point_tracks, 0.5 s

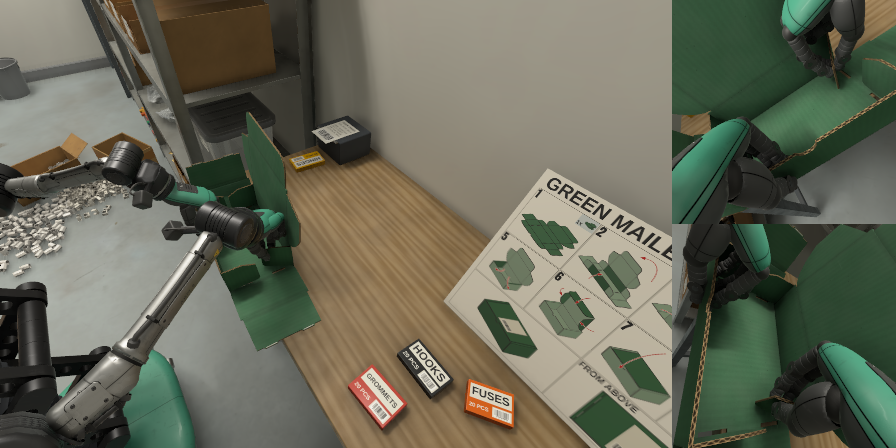R -144 57 707, 13 68 72, 4 -73 68, 0, tips 14 38 124, 23 49 124, 5 50 125, -11 43 56, -22 42 51. L -284 23 769, 1 79 61, -89 28 -35, 0, tips 15 -39 124, 21 -51 126, 4 -52 124, -12 -51 122, -28 -49 109. Base. Camera 1394, 1 -70 -72
0: (246.2, 209.4, 0.621)
1: (264.1, 254.4, 0.701)
2: (265.8, 246.8, 0.714)
3: (0.014, 0.038, 0.124)
4: (0.023, 0.049, 0.124)
5: (0.005, 0.050, 0.125)
6: (-0.011, 0.043, 0.056)
7: (-0.022, 0.042, 0.051)
10: (194.1, 187.6, 0.696)
11: (203.2, 234.8, 0.765)
12: (212.4, 232.2, 0.772)
13: (0.015, -0.039, 0.124)
14: (0.021, -0.051, 0.126)
15: (0.004, -0.052, 0.124)
16: (-0.012, -0.051, 0.122)
17: (-0.028, -0.049, 0.109)
base: (0.000, 0.000, 0.000)

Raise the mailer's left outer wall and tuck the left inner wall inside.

0: (247.6, 209.0, 0.624)
1: (264.8, 254.0, 0.704)
2: (266.6, 246.4, 0.717)
3: (0.016, 0.067, 0.110)
4: (0.019, 0.035, 0.116)
5: (0.005, 0.037, 0.118)
6: (-0.010, 0.043, 0.056)
7: (-0.021, 0.041, 0.051)
10: (187.4, 194.5, 0.681)
11: (198.3, 242.3, 0.750)
12: (207.4, 238.9, 0.758)
13: (0.019, -0.072, 0.108)
14: (0.019, -0.033, 0.117)
15: (0.004, -0.049, 0.123)
16: (-0.011, -0.043, 0.119)
17: (-0.027, -0.047, 0.108)
